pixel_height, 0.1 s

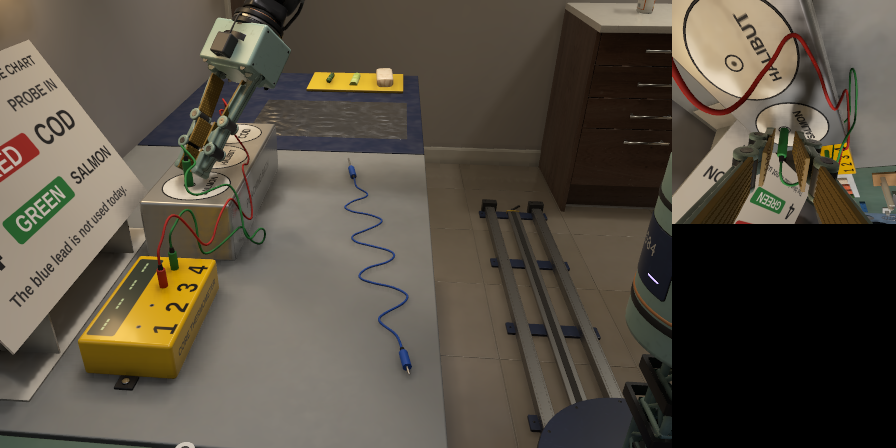R -236 382 917, -40 75 -52, 80 0 -60, 28. Base. Camera 526, 0 48 88, 100 1 0

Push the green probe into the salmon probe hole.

R195158145500500499504 B500500500
